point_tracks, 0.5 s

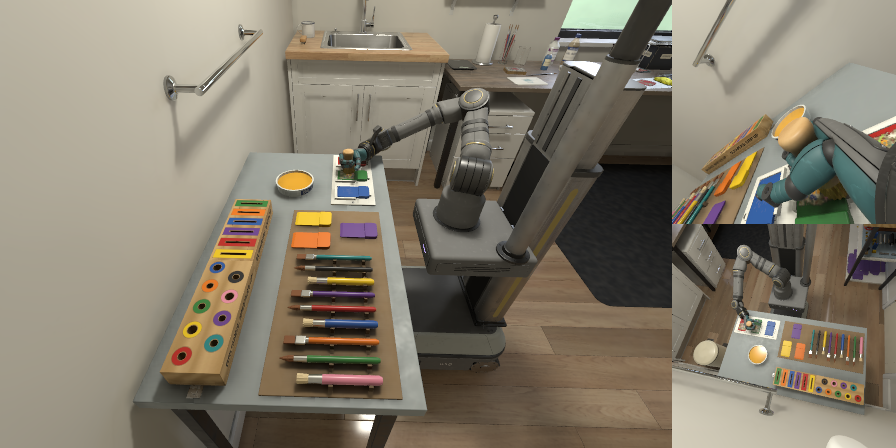R 32 -180 1000, -15 70 -69, -98 -1 20, 6, tips 13 5 105, 15 27 67, 4 21 60. Base. Camera 577, 1 -75 -66
0: (349.5, 147.0, 1.083)
1: (349.0, 166.9, 0.997)
2: (341.0, 167.1, 1.002)
3: (0.013, 0.005, 0.105)
4: (0.015, 0.027, 0.067)
5: (0.004, 0.021, 0.060)
base: (0.000, 0.000, 0.000)

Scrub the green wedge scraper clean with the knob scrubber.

0: (349.4, 152.9, 1.055)
1: (348.9, 173.6, 0.969)
2: (340.6, 173.8, 0.974)
4: (0.015, 0.027, 0.066)
5: (0.005, 0.022, 0.060)
